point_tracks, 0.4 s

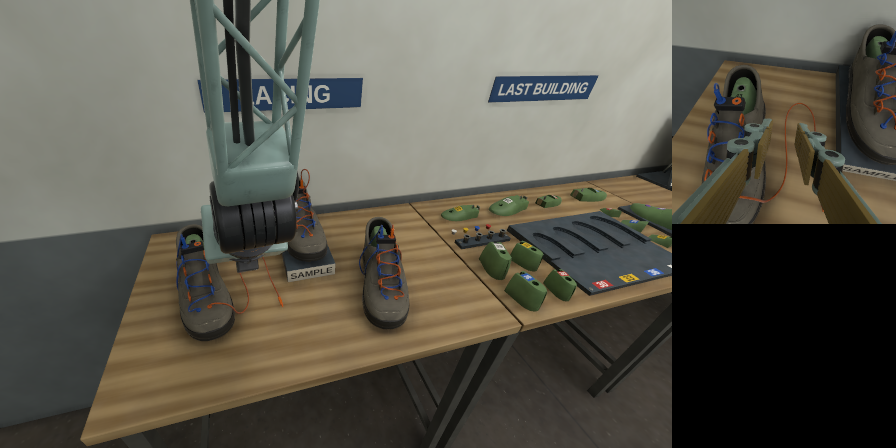R -216 53 669, -35 20 92, 92 -9 37, 34. Camera 585, 3 -82 -56
0: (240.0, 239.0, 0.559)
1: (223.5, 248.5, 0.659)
2: (249.2, 245.5, 0.679)

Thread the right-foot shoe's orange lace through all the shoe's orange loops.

0: (263.7, 231.7, 0.605)
1: (249.6, 261.7, 0.691)
2: (273.6, 258.4, 0.709)
